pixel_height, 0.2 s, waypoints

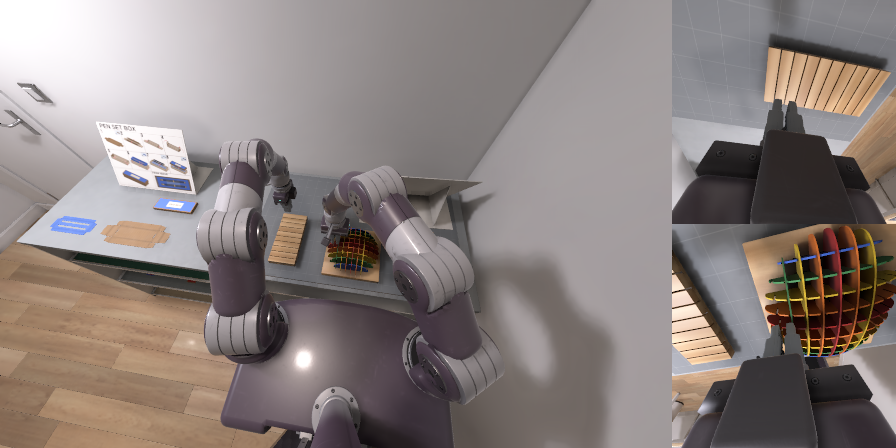R -2 756 421, 0 100 0, 99 0 -16, 9. L -196 731 556, -1 100 1, -15 0 -99, 8. Base. Camera 866, 0 84 55, 100 0 0

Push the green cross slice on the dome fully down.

R339237121501499500501 L287206136500500500501 B500500500
